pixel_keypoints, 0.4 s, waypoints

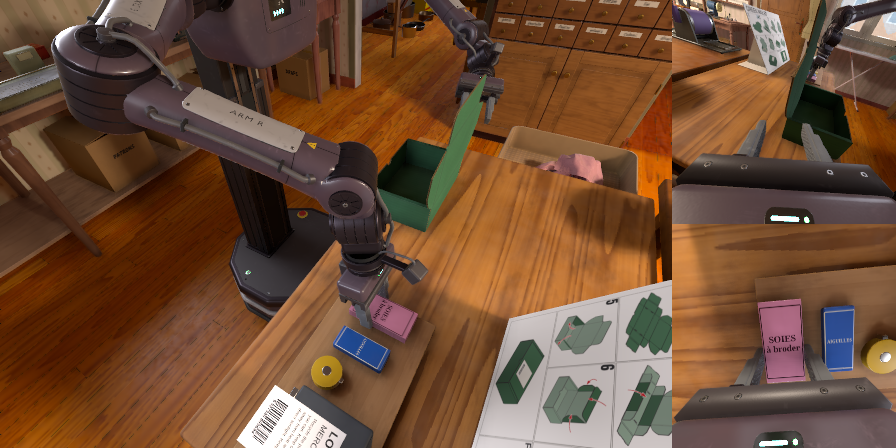R 69 150 603, 19 75 64, -53 62 -58, 54. L 358 -278 857, -26 88 -39, -96 -24 12, 51. Base. Camera 1324, -4 -70 -72

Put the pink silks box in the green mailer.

R529539474546589476529633479 L650293502629334502656343493 B500500500
